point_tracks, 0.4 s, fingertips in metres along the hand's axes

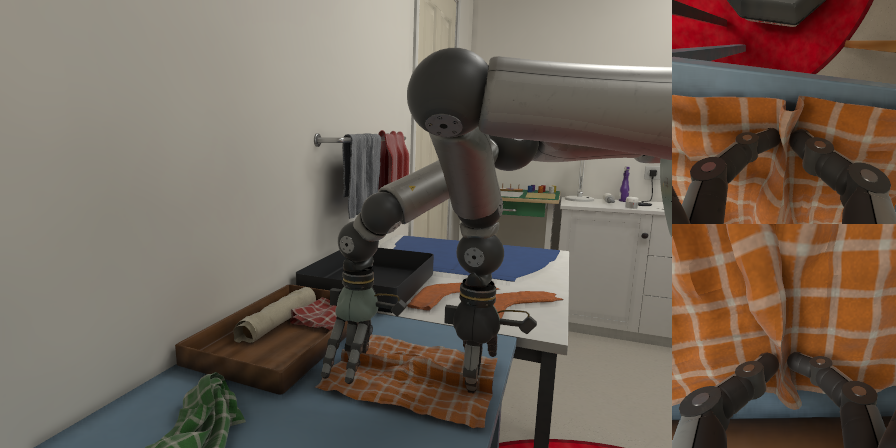R 44 260 922, 1 98 20, -41 19 -89, 6, tips 0 -13 145, 23 103 129, 0 10 146, -23 103 129. L 244 277 832, 0 98 19, -40 18 -90, 6, tips 0 14 144, 23 -103 129, 0 -10 146, -23 -102 129. Camera 448, 0 -98 -19
0: (357.3, 297.3, 0.898)
1: (359.9, 352.2, 0.933)
2: (355.0, 358.0, 0.910)
3 thumb: (0.000, -0.013, 0.145)
4 index: (0.023, 0.103, 0.129)
5 middle: (0.000, 0.010, 0.146)
6 ring: (-0.023, 0.103, 0.129)
10: (475.5, 315.2, 0.809)
11: (470.9, 382.4, 0.820)
12: (472.9, 375.4, 0.844)
13 thumb: (0.000, 0.014, 0.144)
14 index: (0.023, -0.103, 0.129)
15 middle: (0.000, -0.010, 0.146)
16 ring: (-0.023, -0.102, 0.129)

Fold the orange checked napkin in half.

0: (357.5, 299.5, 0.897)
1: (359.5, 355.3, 0.929)
2: (355.8, 359.8, 0.911)
3 thumb: (0.000, -0.006, 0.145)
5 middle: (0.000, 0.003, 0.147)
6 ring: (-0.023, 0.102, 0.129)
10: (475.5, 317.1, 0.807)
11: (471.2, 383.8, 0.820)
12: (472.8, 378.3, 0.839)
13 thumb: (0.000, 0.010, 0.145)
14 index: (0.023, -0.104, 0.129)
15 middle: (0.000, -0.004, 0.147)
16 ring: (-0.023, -0.103, 0.129)
